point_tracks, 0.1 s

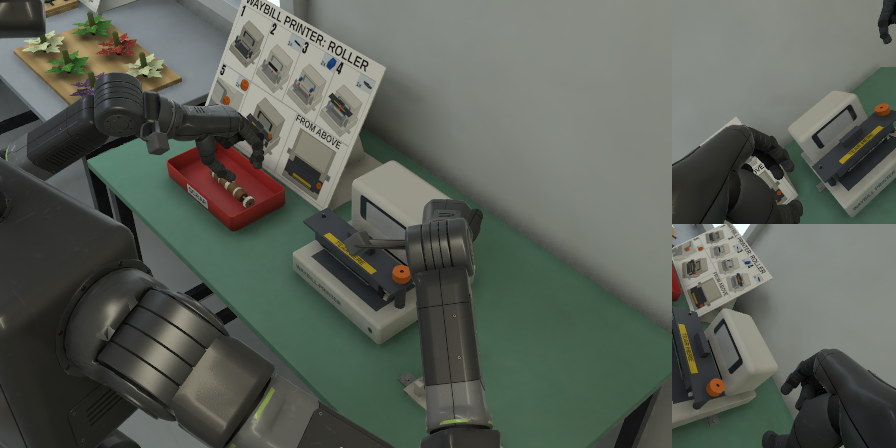R 147 42 1172, 15 52 84, 14 -86 50, 28, tips 15 17 124, 15 76 125, 6 43 74, -10 40 66, -21 39 60. L -149 -90 1322, 34 66 67, -84 53 -9, 30, tips 14 -24 124, 24 -69 125, 6 -69 125, -10 -40 66, -22 -39 60. Base. Camera 1052, -1 -75 -66
0: (436.1, 207.1, 1.071)
1: (438.3, 267.7, 1.160)
2: (441.1, 237.9, 1.184)
3: (0.015, 0.017, 0.124)
4: (0.015, 0.076, 0.125)
5: (0.006, 0.043, 0.074)
6: (-0.010, 0.040, 0.066)
7: (-0.021, 0.039, 0.060)
10: (207.0, 109.3, 1.241)
11: (227.5, 174.3, 1.320)
12: (254.3, 157.7, 1.324)
13: (0.014, -0.024, 0.124)
14: (0.024, -0.069, 0.125)
15: (0.006, -0.069, 0.125)
16: (-0.010, -0.040, 0.066)
17: (-0.022, -0.039, 0.060)
base: (0.000, 0.000, 0.000)

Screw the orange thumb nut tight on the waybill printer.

done
